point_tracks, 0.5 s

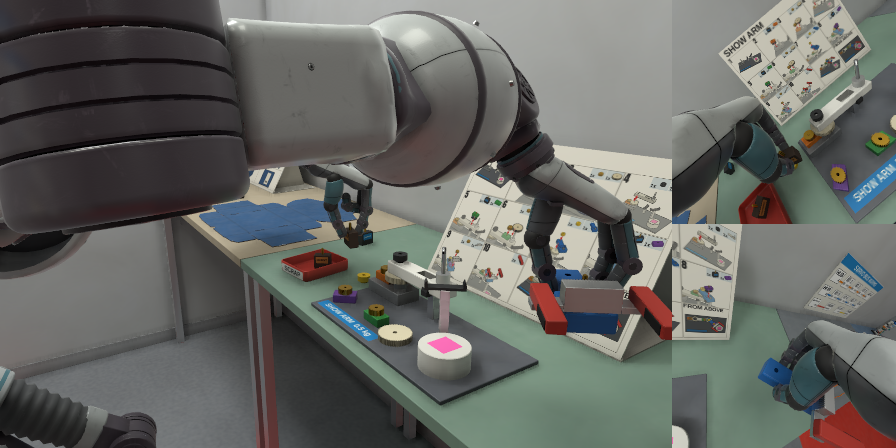R 297 75 655, 3 96 28, 99 2 -16, 29, tips 22 33 153, 31 83 155, 6 83 155. L 33 8 1113, 7 95 29, -95 15 -29, 7, tips 21 -37 153, 24 -73 155, 9 -55 80. Base. Camera 458, -2 -96 -28
0: (581.6, 189.4, 0.622)
1: (550.6, 282.0, 0.659)
2: (592.2, 283.5, 0.652)
3: (0.022, 0.033, 0.153)
4: (0.031, 0.083, 0.155)
5: (0.006, 0.083, 0.155)
10: (347.2, 171.5, 1.078)
11: (344.6, 227.8, 1.109)
12: (356.3, 225.8, 1.117)
13: (0.021, -0.037, 0.153)
14: (0.024, -0.073, 0.155)
15: (0.009, -0.055, 0.080)
base: (0.000, 0.000, 0.000)

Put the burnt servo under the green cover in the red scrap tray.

0: (581.1, 188.1, 0.622)
1: (556.4, 281.2, 0.658)
2: (585.6, 282.2, 0.652)
3: (0.026, 0.071, 0.139)
4: (0.030, 0.058, 0.146)
5: (0.007, 0.068, 0.148)
10: (309.7, 183.6, 1.171)
11: (309.8, 234.9, 1.204)
12: (318.3, 233.8, 1.207)
13: (0.022, -0.044, 0.152)
14: (0.025, -0.067, 0.154)
15: (0.009, -0.055, 0.081)
